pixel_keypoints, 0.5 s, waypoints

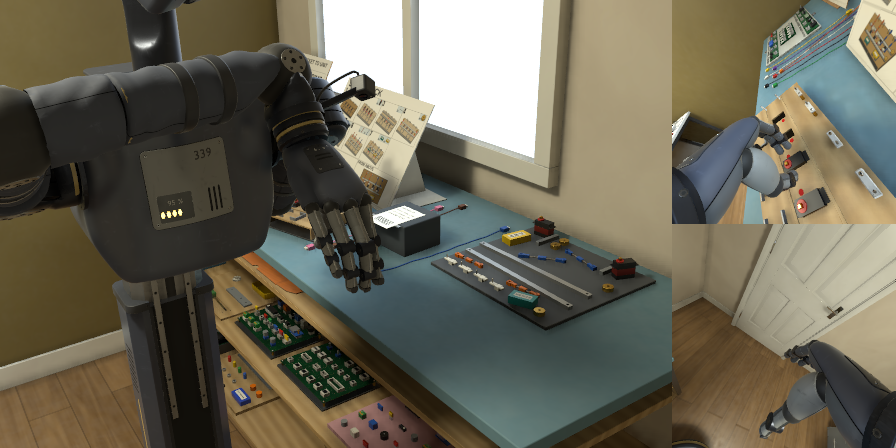R 11 38 859, 5 92 40, 50 32 -80, 96, tips 15 -12 123, 21 106 124, 4 106 125, -13 107 122, -28 104 102. L -94 -83 1897, 5 92 40, 74 23 -63, 32, tips 15 -23 124, 24 -70 125, 6 -69 125, -10 -40 66, -21 -39 59. Base. Camera 1544, -5 -92 -40

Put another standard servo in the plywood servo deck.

R503400500 L462370495471441497459436494t500500500i500500500m500500500r500500500l500500500 B500500500
